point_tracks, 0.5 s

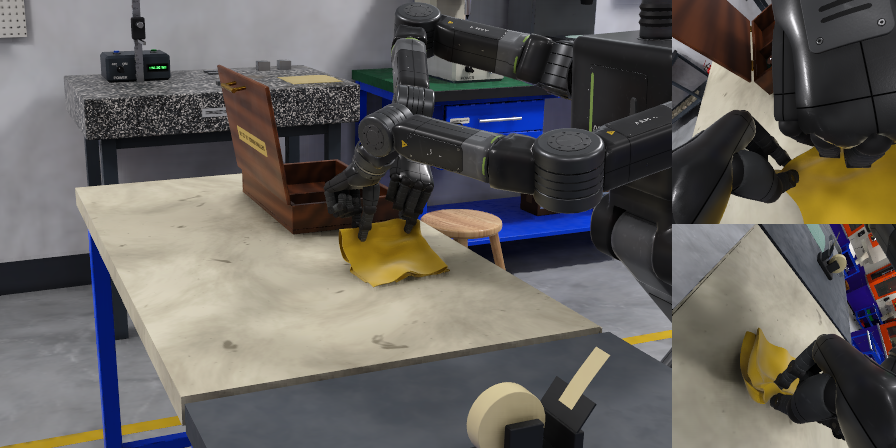R 121 0 1655, -27 94 21, 20 27 -94, 0, tips 14 37 125, 21 50 126, 6 43 68, -10 40 60, -21 39 54. L 38 13 1624, 0 96 28, 52 24 -82, 0, tips 16 -36 125, 17 -51 125, 6 -45 63, -10 -42 56, -22 -42 51. Base. Camera 535, 0 -96 -28
0: (424.1, 158.0, 1.629)
1: (402.7, 221.7, 1.664)
2: (405.8, 224.8, 1.646)
3: (0.014, 0.037, 0.125)
4: (0.021, 0.050, 0.126)
5: (0.006, 0.043, 0.068)
6: (-0.010, 0.040, 0.060)
7: (-0.021, 0.039, 0.054)
10: (357.7, 162.0, 1.590)
11: (360.3, 231.7, 1.615)
12: (354.0, 228.9, 1.632)
13: (0.016, -0.036, 0.125)
14: (0.017, -0.051, 0.125)
15: (0.006, -0.045, 0.063)
16: (-0.010, -0.042, 0.056)
17: (-0.022, -0.042, 0.051)
base: (0.000, 0.000, 0.000)

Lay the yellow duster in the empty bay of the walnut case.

0: (442.1, 118.0, 1.553)
1: (418.8, 186.3, 1.583)
2: (424.0, 189.1, 1.565)
3: (0.016, 0.052, 0.120)
4: (0.019, 0.038, 0.121)
5: (0.006, 0.044, 0.063)
6: (-0.011, 0.042, 0.057)
7: (-0.021, 0.040, 0.052)
10: (378.0, 121.9, 1.497)
11: (380.3, 196.4, 1.523)
12: (371.8, 194.0, 1.538)
13: (0.016, -0.048, 0.121)
14: (0.018, -0.039, 0.121)
16: (-0.010, -0.044, 0.055)
17: (-0.021, -0.042, 0.051)
